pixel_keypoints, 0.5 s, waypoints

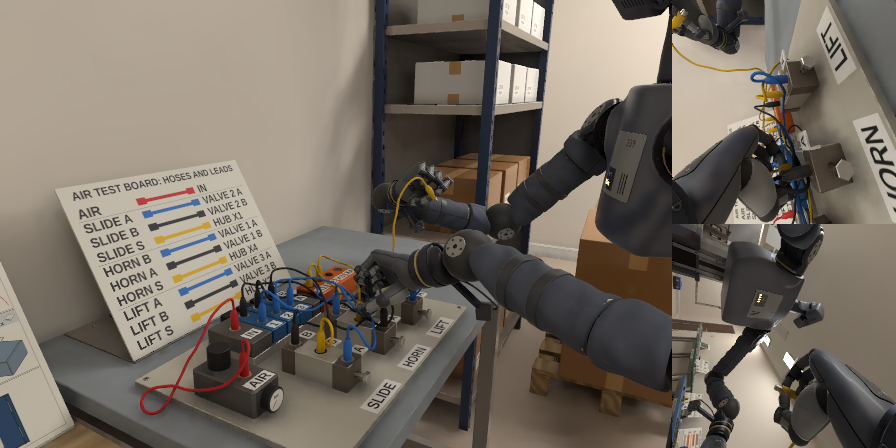R 197 -56 1002, -8 30 -95, 76 -60 -25, 0, tips 17 36 105, 19 56 108, 7 45 63, -10 43 56, -22 42 51. L 30 138 814, -81 58 11, 7 29 -95, 0, tips 16 -35 106, 19 -55 109, 6 -45 63, -10 -43 56, -22 -42 51. Base. Camera 1251, 0 -97 -25

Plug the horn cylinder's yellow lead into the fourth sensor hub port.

R590438500t502518490i504482487m500500500r500500500l501499501 L577561500518626503516619497t504478486i505522483m500500500r500500500l500500500 B500500500
